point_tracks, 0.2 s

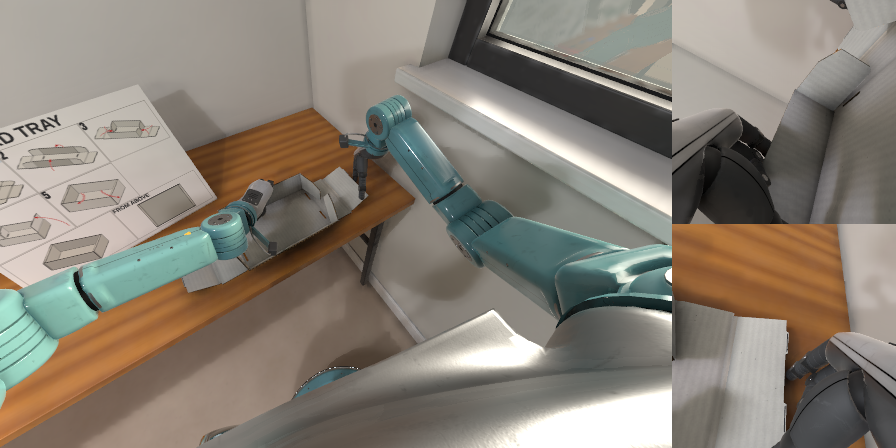R 63 -106 669, -9 83 55, -8 -56 83, 67, tips 16 -9 124, 16 103 125, 6 44 75. L -191 -59 643, -18 7 98, -30 95 -13, 49, tips 9 -5 124, 13 -94 125, 6 -43 73. Base. Camera 527, 0 -57 -82
0: (364.4, 140.6, 0.603)
1: (360.2, 191.6, 0.633)
2: (355.2, 178.3, 0.705)
3: (0.016, -0.009, 0.124)
4: (0.016, 0.103, 0.125)
5: (0.006, 0.044, 0.075)
10: (257.6, 192.0, 0.526)
11: (259.2, 213.1, 0.639)
12: (267.7, 189.1, 0.648)
13: (0.009, -0.005, 0.124)
14: (0.013, -0.094, 0.125)
15: (0.006, -0.043, 0.073)
base: (0.000, 0.000, 0.000)

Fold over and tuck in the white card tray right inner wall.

0: (362.4, 144.7, 0.608)
1: (358.1, 195.3, 0.633)
2: (351.2, 182.6, 0.705)
3: (0.015, -0.009, 0.124)
4: (0.016, 0.102, 0.125)
10: (258.2, 197.2, 0.538)
11: (259.8, 217.2, 0.652)
12: (268.6, 192.4, 0.661)
13: (0.015, -0.001, 0.124)
14: (0.015, -0.091, 0.126)
